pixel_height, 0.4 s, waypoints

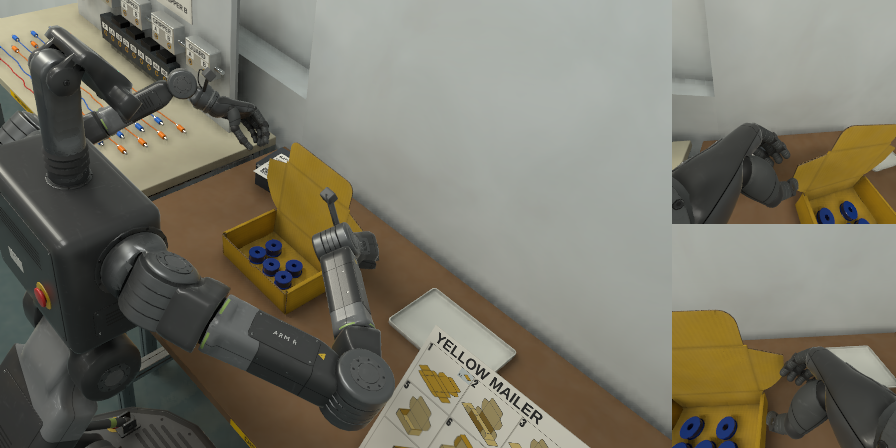R 139 992 1049, -27 81 52, 92 6 39, 54, tips 15 12 124, 21 81 126, 4 81 125, -12 81 122, -27 84 109. L -81 947 1359, 52 64 -57, -74 0 -67, 30, tips 15 -24 124, 20 -69 126, 4 -69 125, -13 -70 122, -27 -72 109. Base. Camera 1171, 8 66 75, 99 -12 0

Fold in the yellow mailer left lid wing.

R370238206520467515500t500500500i500501500r500499500l500500500 L261150207497500504499t500500499i500500500m500500500r500500500l499501500
